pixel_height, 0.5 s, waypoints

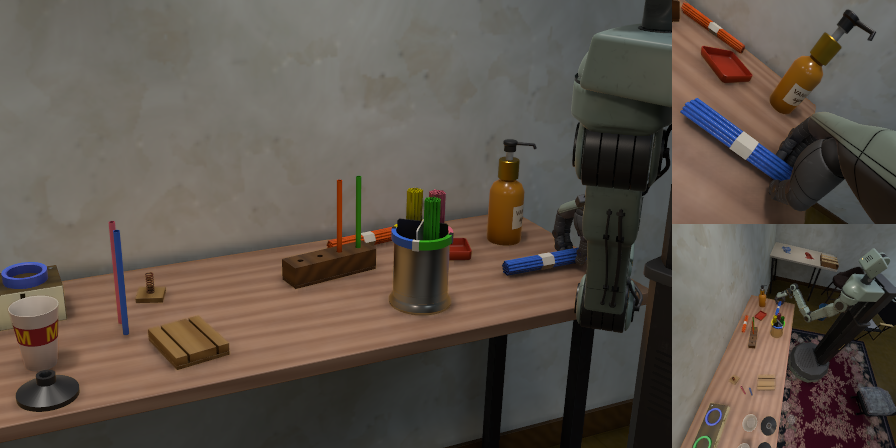R 534 787 1864, 1 100 0, -37 1 93, 29, tips 20 31 148, 30 79 150, 8 78 149, -13 45 71. Camera 814, 0 36 93, 100 0 0

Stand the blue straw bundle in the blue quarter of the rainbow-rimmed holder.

R537187196531505456486t501516496i499493498m500492497r500501500
